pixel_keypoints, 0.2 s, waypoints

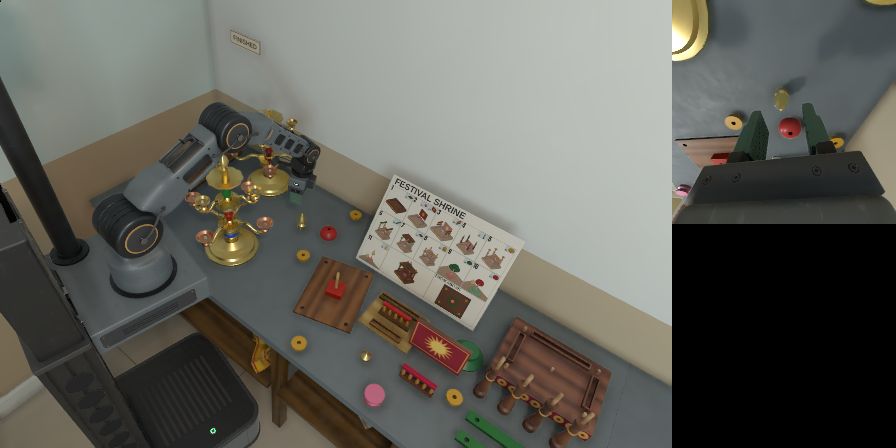R -126 -97 1477, -17 68 71, 27 -66 70, 44. Base. Camera 1879, 9 -71 -70

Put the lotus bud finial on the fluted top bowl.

R467427509462477508467459509 B500500500
